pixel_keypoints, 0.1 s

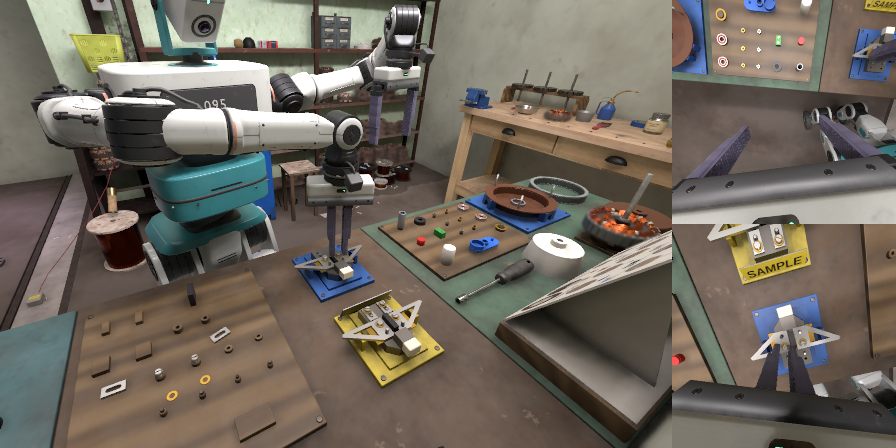R 5 54 686, -2 85 52, -99 4 -10, 16. L 148 -241 839, -2 85 52, -74 34 -59, 128. Base. Camera 444, 2 -85 -52

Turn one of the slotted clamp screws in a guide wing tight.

R502464498506531508493539488 L559295500 B500500500
